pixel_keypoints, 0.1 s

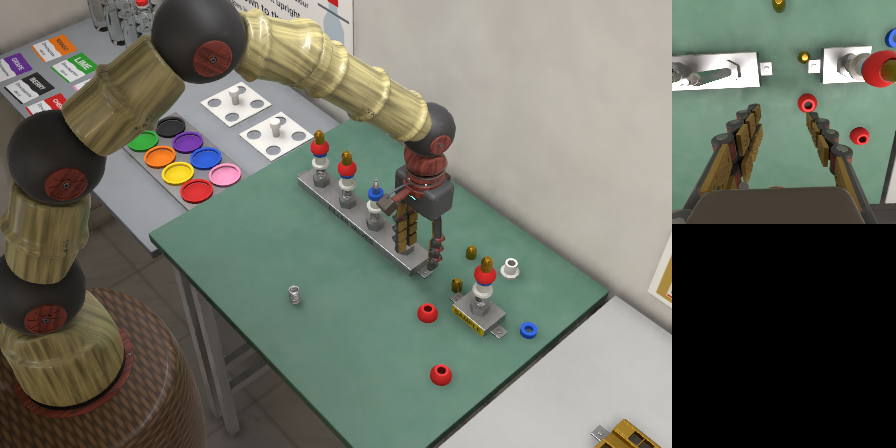R 148 45 1421, 3 68 73, 64 55 -53, 55. Base. Camera 1203, -3 -69 -73

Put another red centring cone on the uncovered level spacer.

R592511508574560508604596507 B500500500
